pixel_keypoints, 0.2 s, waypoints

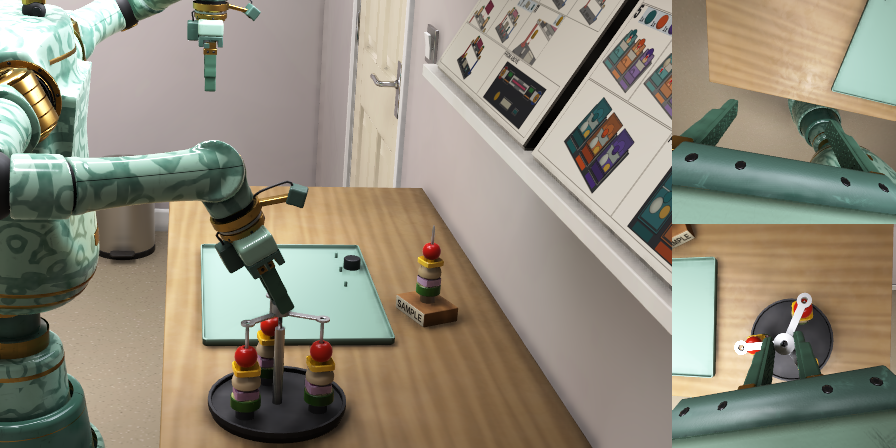R -76 102 1480, 38 81 45, 35 33 -88, 25. L -252 -290 2154, -5 94 34, 12 34 -93, 110. Base. Camera 771, 5 -94 -34

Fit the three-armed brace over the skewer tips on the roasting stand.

R407513502442613494446622509 L375192500 B500500500
